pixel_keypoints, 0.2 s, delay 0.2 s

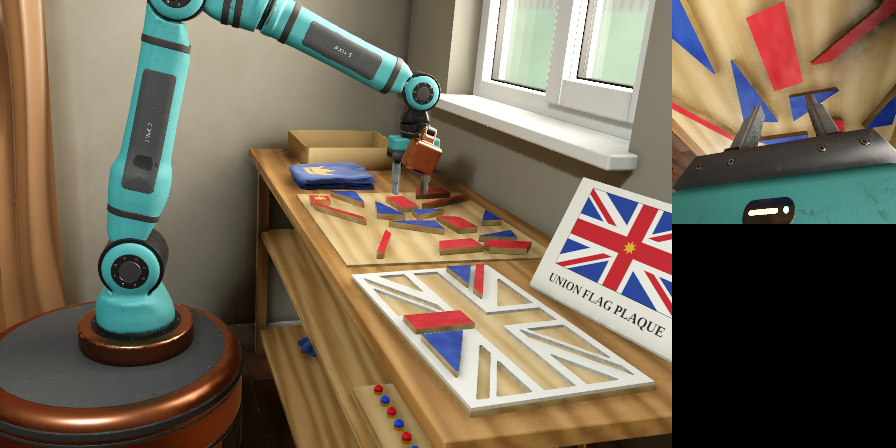R 171 -81 1577, -5 96 29, 97 -2 25, 59. Camera 1202, 5 -95 -30

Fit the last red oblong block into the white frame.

R571374537551447535581446538
